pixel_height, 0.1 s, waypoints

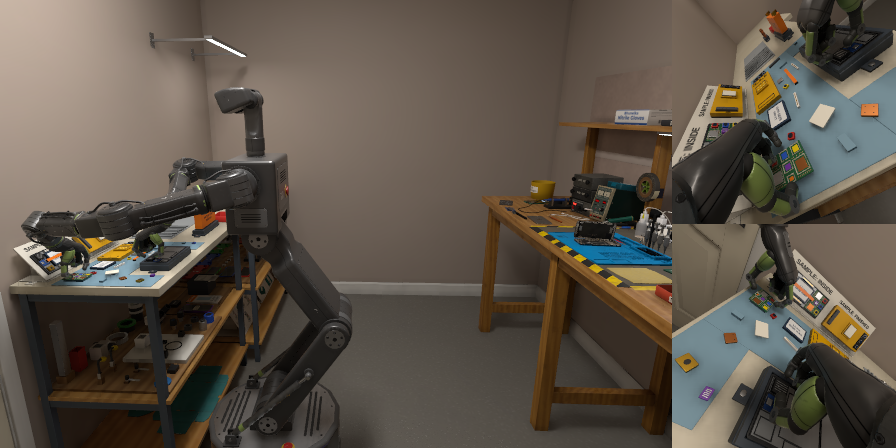R -655 485 1392, 1 100 0, -100 1 8, 13, tips 18 27 107, 18 67 108, 6 43 73, -10 39 64, -21 39 58. L -847 499 1284, 0 100 1, -5 1 -100, 37, tips 15 -11 113, 15 -82 113, 6 -43 74, -10 -41 66, -21 -39 59. Base. Camera 518, 0 25 97, 100 1 0

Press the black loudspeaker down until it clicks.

R144257034501500505501t500500500i500501501m500500500r500501502l500500501 L078275011500500500501t500500500i500500500m500500498r500500499l501500499 B500500500
